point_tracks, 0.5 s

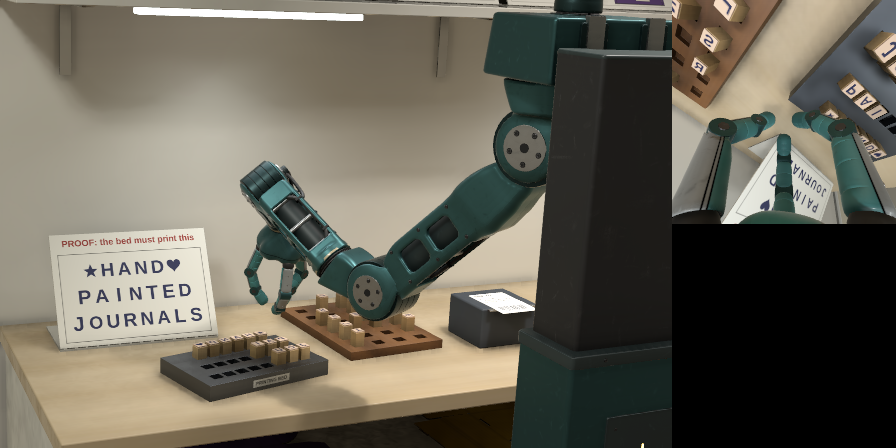R -106 132 1941, -18 89 42, -70 18 -69, 24, tips 0 -21 152, 17 10 152, -17 10 152. Base. Camera 649, 5 -97 -22
0: (285.2, 238.1, 1.890)
1: (283.2, 296.5, 1.956)
2: (264.3, 302.2, 1.925)
3: (0.000, -0.021, 0.152)
4: (0.017, 0.010, 0.152)
5: (-0.017, 0.010, 0.152)
base: (0.000, 0.000, 0.000)

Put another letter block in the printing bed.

0: (290.4, 232.9, 1.966)
1: (275.1, 281.4, 2.043)
2: (253.2, 270.1, 2.038)
3: (0.000, -0.021, 0.153)
4: (0.018, 0.010, 0.152)
5: (-0.018, 0.010, 0.152)
